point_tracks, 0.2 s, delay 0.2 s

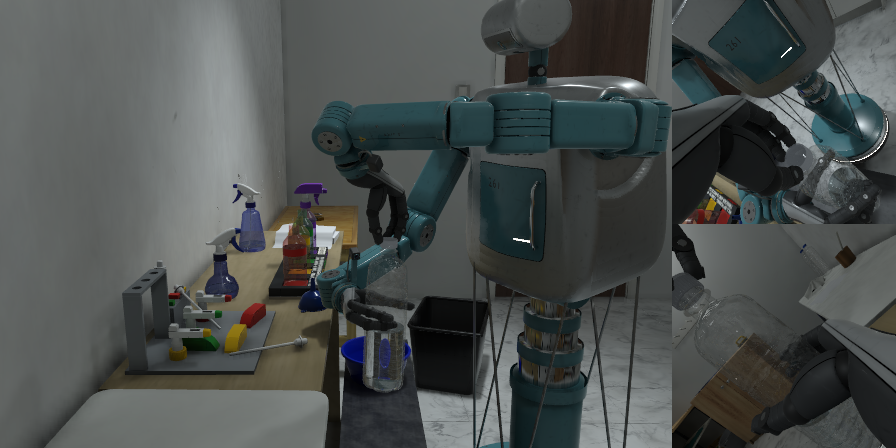R 110 161 1073, 86 9 -50, -51 19 -84, 65, tips 14 5 126, 21 93 127, 4 78 126. L 88 21 1056, 2 98 21, -71 16 -69, 19, tips 14 -32 124, 24 -69 125, 6 -62 125. Base. Camera 1225, -2 -98 -21
0: (338.7, 301.0, 1.133)
1: (405.1, 304.1, 1.109)
2: (385.3, 318.9, 1.037)
3: (0.014, 0.005, 0.126)
4: (0.021, 0.093, 0.127)
5: (0.004, 0.078, 0.126)
10: (384.1, 167.8, 1.030)
11: (376.9, 236.5, 1.042)
12: (391.0, 232.7, 1.069)
13: (0.014, -0.032, 0.124)
14: (0.024, -0.069, 0.125)
15: (0.006, -0.062, 0.125)
base: (0.000, 0.000, 0.000)

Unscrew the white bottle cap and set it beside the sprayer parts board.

0: (338.7, 300.2, 1.133)
1: (403.6, 304.9, 1.102)
2: (387.2, 317.0, 1.043)
3: (0.017, 0.018, 0.127)
4: (0.021, 0.087, 0.128)
5: (0.004, 0.070, 0.124)
10: (384.2, 167.5, 1.028)
11: (382.0, 235.7, 1.044)
12: (386.2, 233.1, 1.063)
13: (0.018, -0.055, 0.115)
14: (0.022, -0.054, 0.121)
15: (0.006, -0.051, 0.121)
